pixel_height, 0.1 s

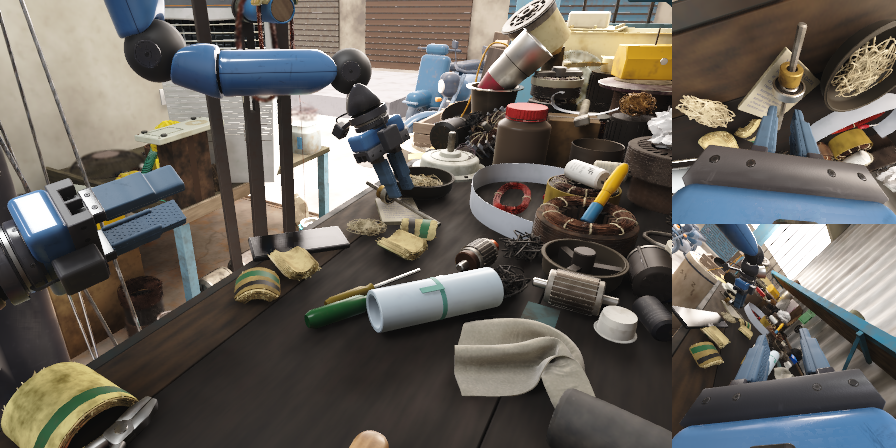R -167 174 429, 76 -14 63, 23 -86 -46, 44. L 114 309 809, 41 90 -10, 77 -29 56, 21. Camera 362, 0 43 90, 100 1 0

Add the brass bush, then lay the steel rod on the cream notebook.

R167198188500500500500 L393170087500500500513
